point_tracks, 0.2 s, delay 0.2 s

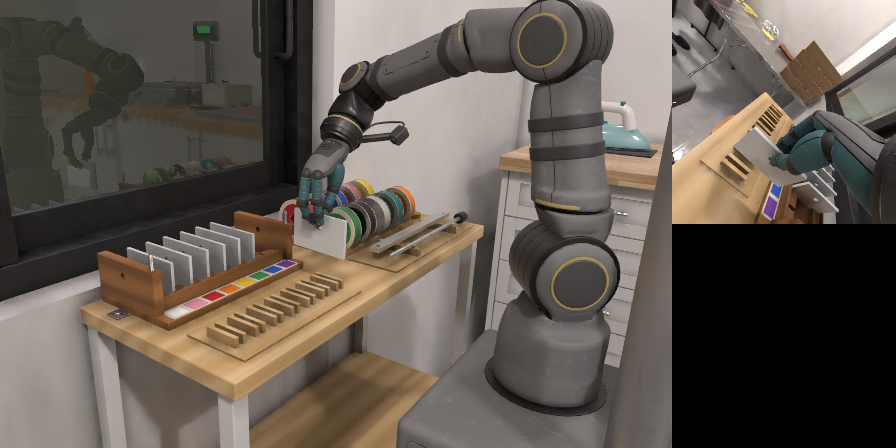R -23 -10 802, -7 97 24, -60 15 -79, 0, tips 12 32 104, 17 45 105, 4 45 105. Base. Camera 322, 2 -95 -30
0: (324.9, 133.6, 0.773)
1: (323.5, 215.3, 0.809)
2: (314.9, 217.3, 0.794)
3: (0.012, 0.032, 0.104)
4: (0.017, 0.045, 0.105)
5: (0.004, 0.045, 0.105)
base: (0.000, 0.000, 0.000)

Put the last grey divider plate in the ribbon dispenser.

0: (281.7, 122.3, 0.853)
1: (270.3, 198.1, 0.874)
2: (260.2, 196.6, 0.860)
3: (0.014, 0.046, 0.100)
4: (0.017, 0.036, 0.102)
5: (0.004, 0.041, 0.103)
